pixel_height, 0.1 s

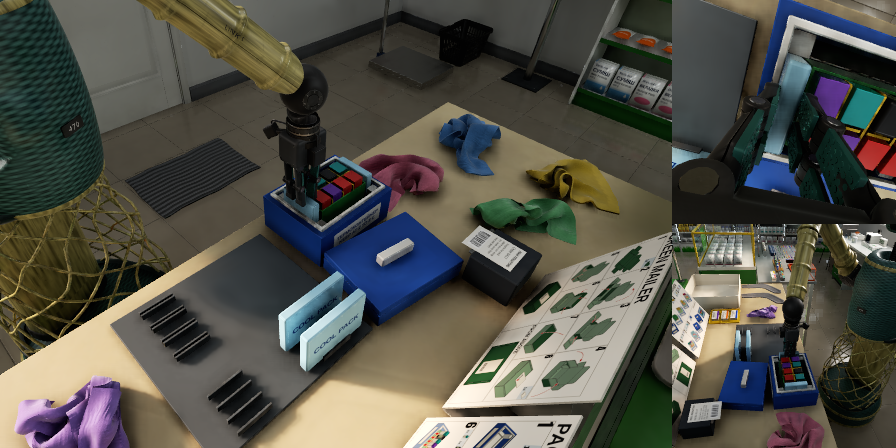R -37 612 729, -1 100 -1, 68 2 73, 20. Base. Camera 756, 4 69 72, 100 -6 0

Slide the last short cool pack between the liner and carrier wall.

R301190145500500500515 B500500500
